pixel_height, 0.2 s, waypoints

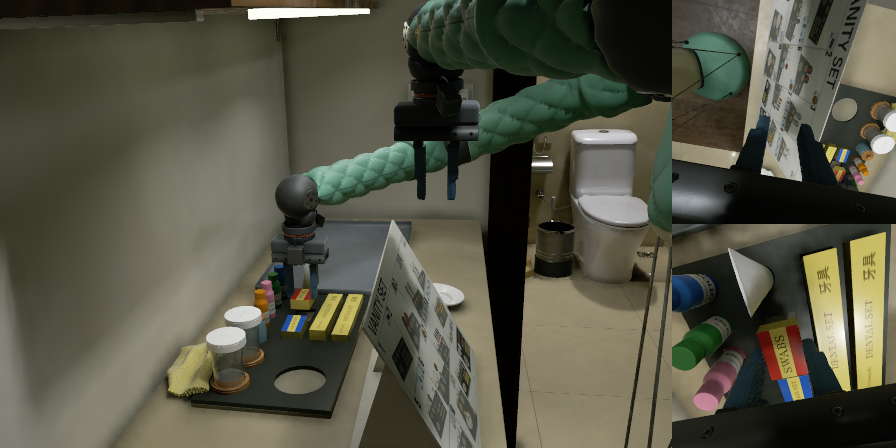R -92 551 1246, 0 100 0, 98 0 -20, 39. L 131 239 873, 0 100 0, -98 1 20, 30. Base. Camera 620, -1 31 95, 100 4 0

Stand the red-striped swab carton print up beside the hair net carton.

R302293063500500500498 L435189381499500501500 B500500500
